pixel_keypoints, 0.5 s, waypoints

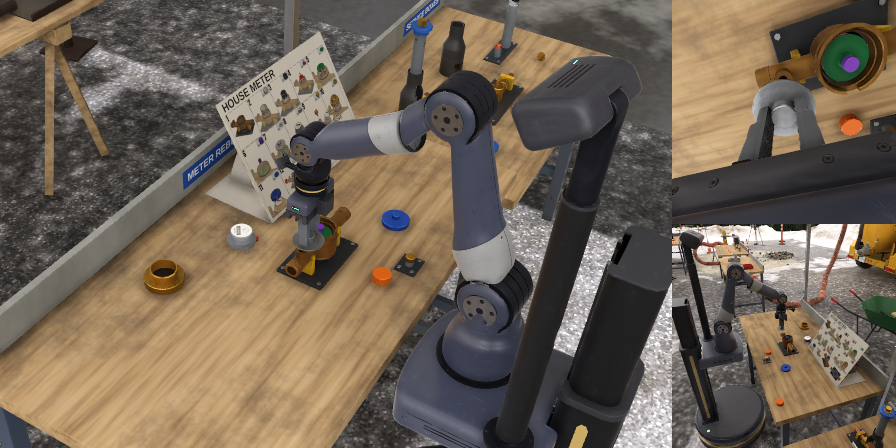R -56 22 1797, -6 77 64, 49 -54 69, 25. Base. Camera 1314, 6 -76 -64

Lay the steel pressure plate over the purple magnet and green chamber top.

R486418540481490544486482534 B500500500
